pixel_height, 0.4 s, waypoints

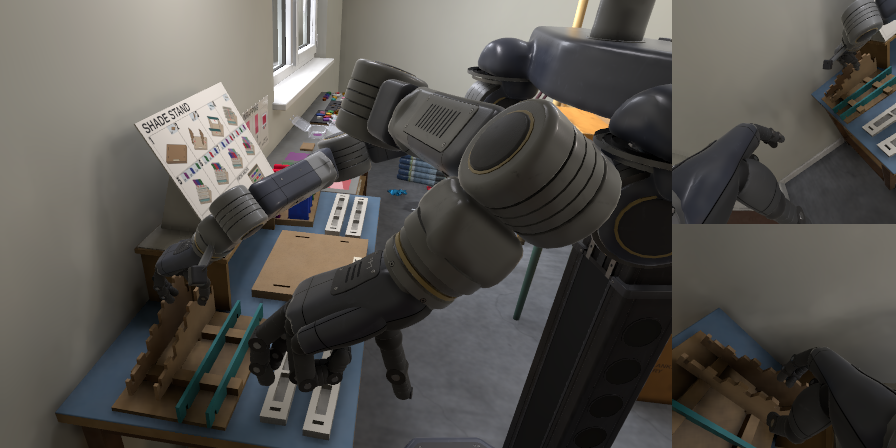R -249 506 639, -1 98 22, -99 -5 16, 41, tips 15 19 124, 24 75 125, 6 75 125, -10 40 66, -22 40 59. L 13 298 275, 0 100 0, 99 0 -17, 96, tips 15 12 123, 23 -106 124, 6 -106 125, -10 -41 66, -21 -39 60. Base. Camera 644, 2 47 88, 100 -5 0

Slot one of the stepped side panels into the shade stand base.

R186297135499500500493t500504500i500495500m500496500r499500500l501500500 L334374346t500500500i499500500m500500500r500500500l500501500 B500500500
